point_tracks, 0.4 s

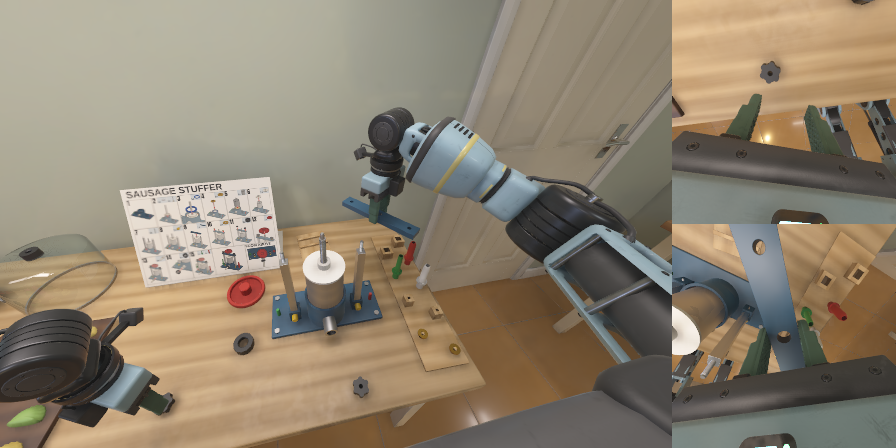R 107 -25 571, 0 77 64, 65 -48 58, 34. L -336 308 390, 0 77 63, 98 12 -15, 54. Base. Head -12 40. Camera 1362, 0 -77 -64
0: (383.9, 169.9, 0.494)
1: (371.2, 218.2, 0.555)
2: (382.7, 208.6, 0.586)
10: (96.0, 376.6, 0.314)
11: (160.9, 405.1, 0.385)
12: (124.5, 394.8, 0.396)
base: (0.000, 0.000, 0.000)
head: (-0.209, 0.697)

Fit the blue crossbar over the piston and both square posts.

0: (382.7, 169.6, 0.494)
1: (371.5, 217.0, 0.558)
2: (380.9, 209.1, 0.584)
10: (95.5, 376.3, 0.315)
11: (160.5, 404.8, 0.386)
12: (124.2, 394.6, 0.397)
base: (-0.004, -0.003, -0.017)
